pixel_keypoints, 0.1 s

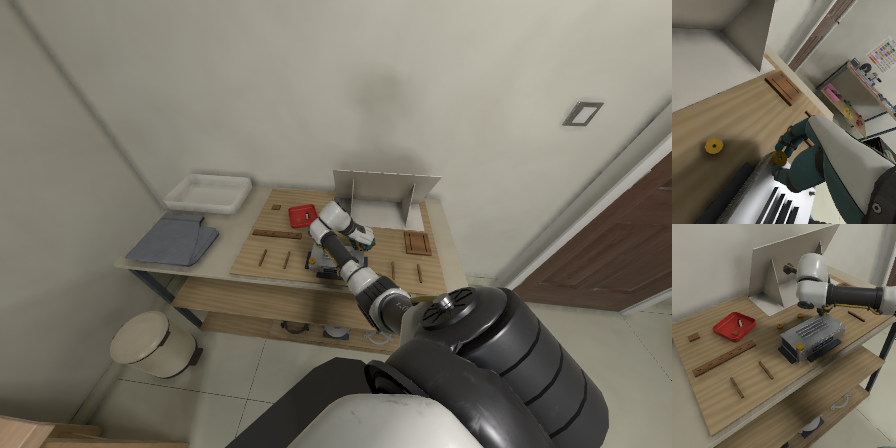R 96 89 866, 0 70 72, 100 -7 7, 19, tips 14 29 124, 25 63 126, 6 62 125, -10 43 56, -22 42 51. Base. Head -39 45. Camera 760, 0 -70 -71

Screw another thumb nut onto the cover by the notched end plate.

R526501500519536492529529509t500495500i499506500m500506500r500500501l500500500 B500500500
